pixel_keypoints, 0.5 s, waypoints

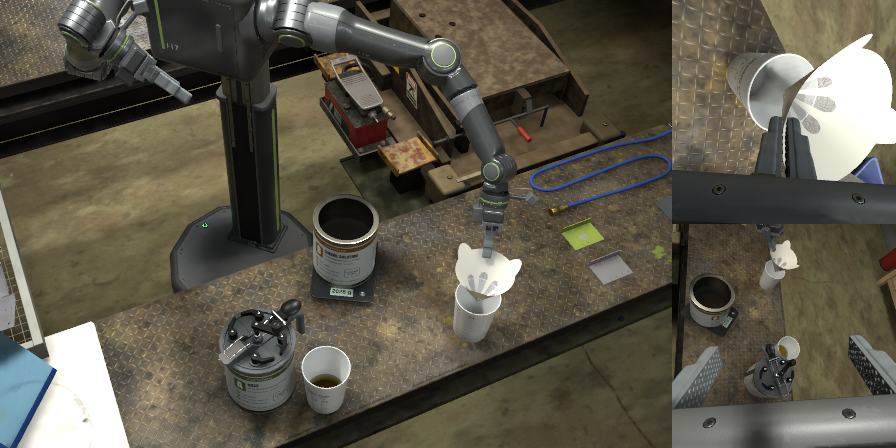R -300 -254 1584, 73 50 48, 35 33 -88, 110. L 365 68 2021, -7 94 33, -15 31 -94, 3. Camera 1820, 2 -65 -76

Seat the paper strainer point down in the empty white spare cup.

R289244500 L652494523645566521645559524
